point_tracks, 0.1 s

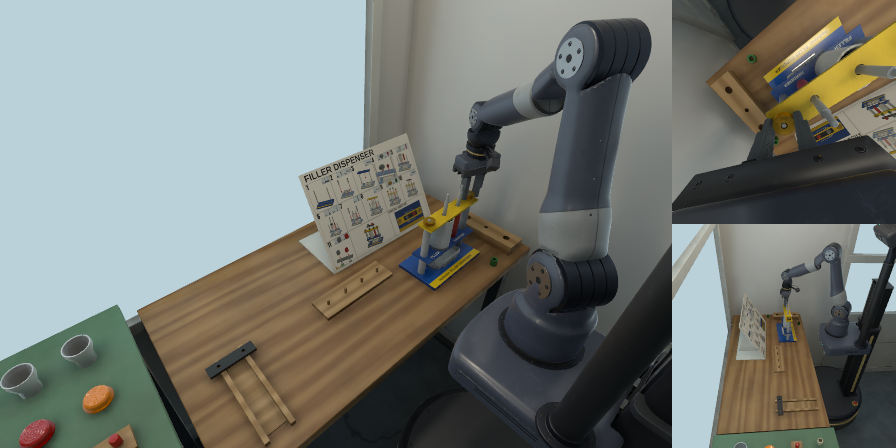R 372 -85 1026, 3 79 61, -93 24 -27, 29. Base. Camera 778, -3 -79 -62
0: (477.6, 153.5, 0.952)
1: (475.8, 190.6, 1.033)
2: (461.2, 194.4, 1.019)
base: (0.000, 0.000, 0.000)

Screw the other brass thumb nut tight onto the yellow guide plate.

0: (477.1, 153.1, 0.953)
1: (475.3, 190.6, 1.031)
2: (461.3, 194.0, 1.020)
